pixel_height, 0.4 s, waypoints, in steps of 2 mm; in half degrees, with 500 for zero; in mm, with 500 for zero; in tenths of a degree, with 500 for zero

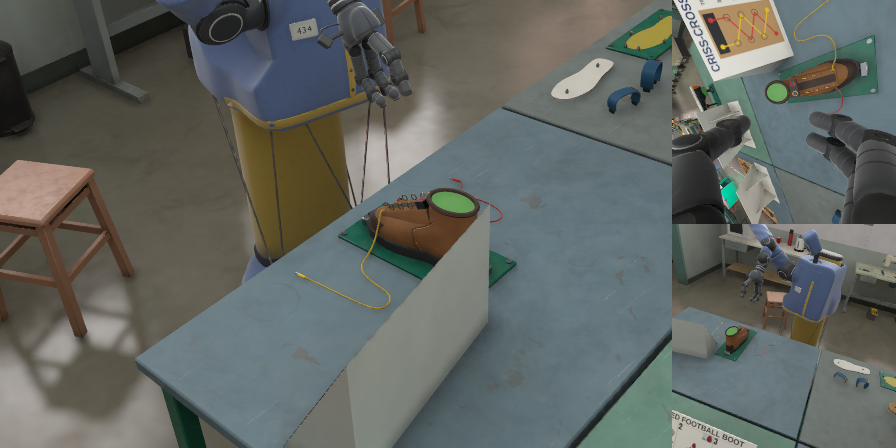R 36 793 1480, 41 78 -48, -30 60 74, 74, tips 0 -56 177, 15 40 171, -15 40 171. Base. Camera 1911, -5 59 80, 100 9 0

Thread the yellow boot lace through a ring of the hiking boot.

R391097555508504488467t500518484i500484489m500484489 B500500500
